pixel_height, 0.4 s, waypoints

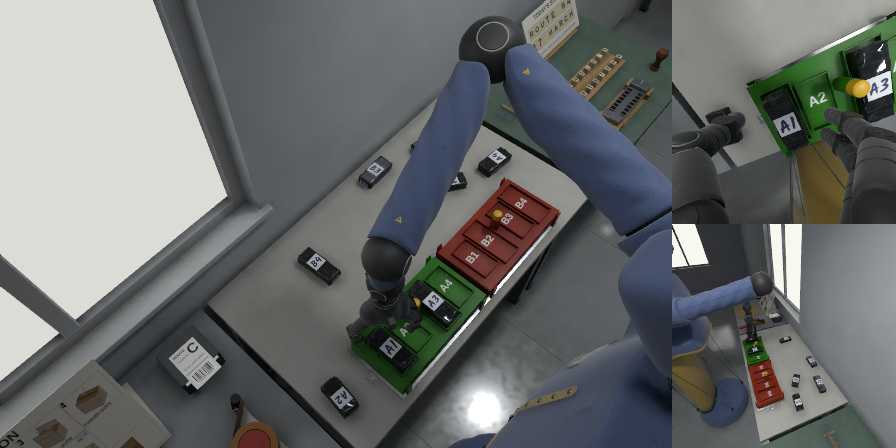R 42 1254 498, 0 100 1, 95 -1 32, 102, tips 0 -63 177, 15 62 178, -15 62 178. Base. Camera 1402, -5 84 54, 100 6 0

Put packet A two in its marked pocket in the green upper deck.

R366347137499424500501t500500500i500500500m500500500 B500500500
